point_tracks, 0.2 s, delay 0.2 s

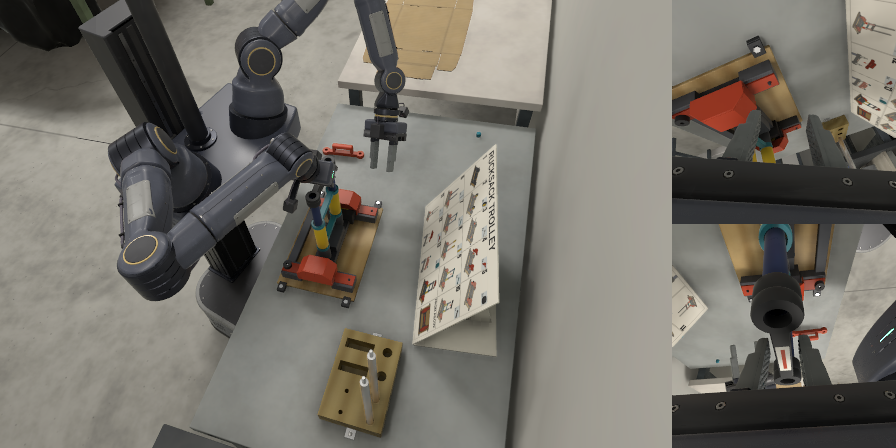R -36 -103 1101, 23 12 97, -95 -19 25, 28. L 125 -159 1275, -6 96 29, 72 24 -65, 46. Base. Camera 1095, -10 -59 -80
0: (304.9, 167.5, 0.985)
1: (329.5, 181.0, 1.095)
2: (310.3, 177.6, 1.107)
10: (385.0, 120.1, 1.241)
11: (390.4, 166.8, 1.254)
12: (371.6, 162.9, 1.297)
base: (0.000, 0.000, 0.000)

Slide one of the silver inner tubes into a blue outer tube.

0: (301.5, 165.3, 0.962)
1: (328.0, 179.4, 1.071)
2: (306.3, 175.6, 1.084)
10: (385.1, 120.2, 1.241)
11: (390.5, 166.9, 1.254)
12: (371.7, 163.0, 1.297)
